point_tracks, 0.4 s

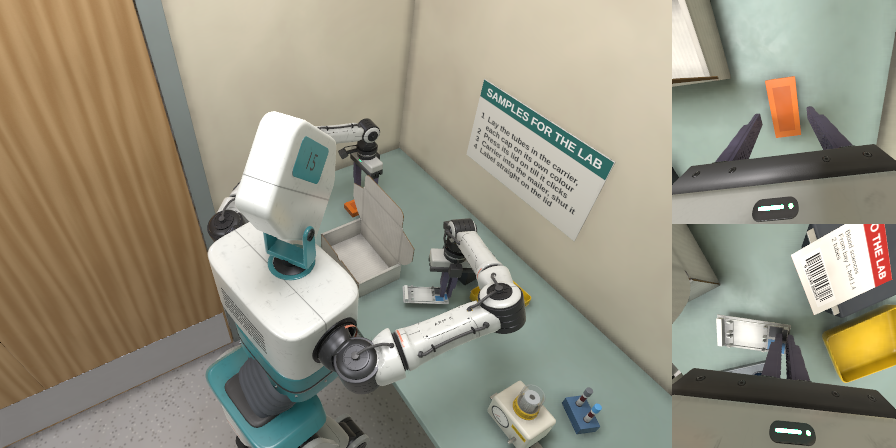R 323 200 1417, 0 71 71, 100 3 -3, 8. L 101 -111 1693, 0 70 71, -51 -61 61, 84. Base. Camera 1196, 0 -70 -71
0: (451.5, 264.7, 1.332)
1: (439.8, 290.8, 1.418)
2: (449.5, 291.2, 1.417)
10: (365.0, 164.6, 1.607)
11: (355.8, 183.2, 1.724)
12: (371.8, 200.2, 1.661)
base: (0.000, 0.000, 0.000)

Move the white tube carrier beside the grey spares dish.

0: (450.1, 270.8, 1.350)
1: (436.2, 296.0, 1.436)
2: (450.5, 296.5, 1.434)
10: (365.1, 164.6, 1.607)
11: (355.8, 183.2, 1.724)
12: (371.8, 200.2, 1.661)
